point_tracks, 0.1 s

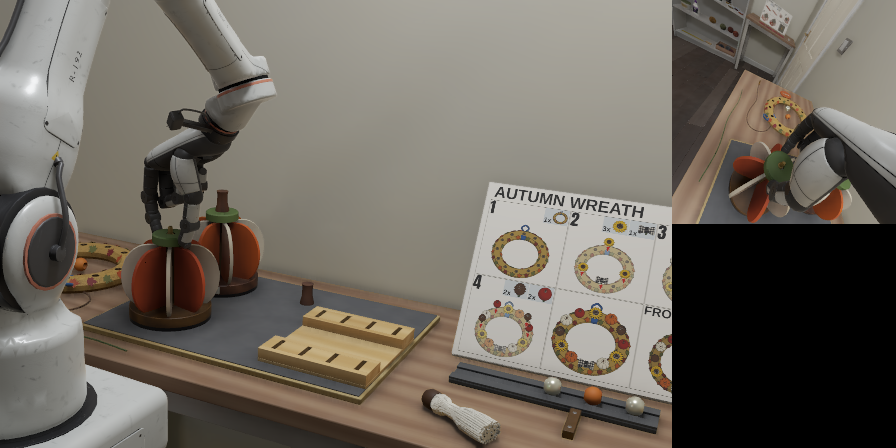R -276 10 1368, -10 97 23, -73 -23 64, 35, tips 22 28 176, 21 104 178, 9 64 89, -14 60 80, -31 59 72. Base. Camera 1365, 5 -96 -27
0: (173.2, 158.1, 1.340)
1: (179.6, 232.9, 1.350)
2: (159.8, 225.2, 1.386)
3: (0.022, 0.028, 0.176)
4: (0.021, 0.104, 0.178)
5: (0.009, 0.064, 0.089)
6: (-0.014, 0.060, 0.080)
7: (-0.031, 0.059, 0.072)
base: (0.000, 0.000, 0.000)

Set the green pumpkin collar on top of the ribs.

0: (172.9, 159.3, 1.340)
1: (176.7, 233.1, 1.355)
2: (162.3, 227.5, 1.381)
3: (0.022, 0.035, 0.175)
4: (0.022, 0.096, 0.177)
6: (-0.015, 0.060, 0.079)
7: (-0.030, 0.059, 0.073)
